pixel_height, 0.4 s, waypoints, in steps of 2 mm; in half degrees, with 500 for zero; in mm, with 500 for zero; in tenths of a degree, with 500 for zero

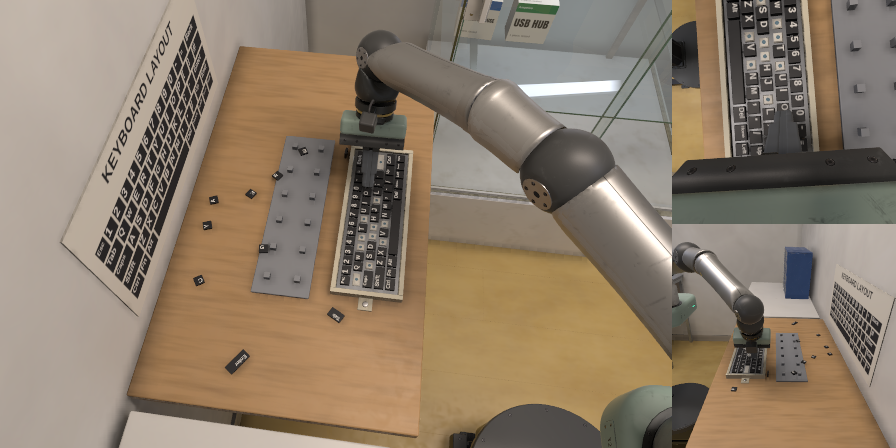R 54 766 530, -6 89 -45, -99 0 13, 0. Base. Camera 1652, -1 87 49, 100 1 0

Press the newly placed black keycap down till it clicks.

R367184432500502500500 B499500500
